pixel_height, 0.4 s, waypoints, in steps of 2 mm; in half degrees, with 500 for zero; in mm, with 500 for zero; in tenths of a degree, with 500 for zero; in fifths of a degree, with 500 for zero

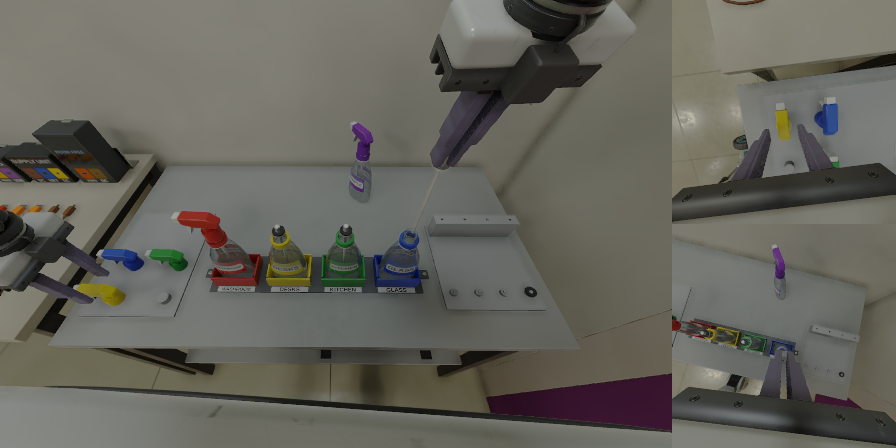R 149 205 280, -3 96 28, 100 0 9, 9. L -518 491 219, 0 100 0, -2 0 100, 50. Base. Head 3 52. Camera 1324, 0 79 62, 100 0 0

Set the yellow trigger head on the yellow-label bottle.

R430190526499501500498 L099288405500499500500 B500500500 E499500
